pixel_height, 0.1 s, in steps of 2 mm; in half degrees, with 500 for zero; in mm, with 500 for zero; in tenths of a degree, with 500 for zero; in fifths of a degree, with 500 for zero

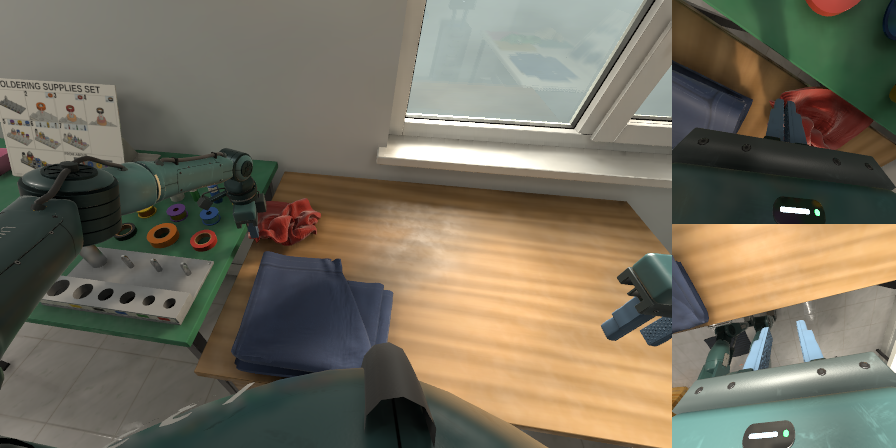R 371 353 156, 1 100 -1, 99 -1 -15, 36. L -215 563 518, 0 100 0, -19 0 98, 4. Base. Head 9 46. Camera 1395, 0 72 70, 100 0 0

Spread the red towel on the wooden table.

R633331521 L255221428507507501496 E499500
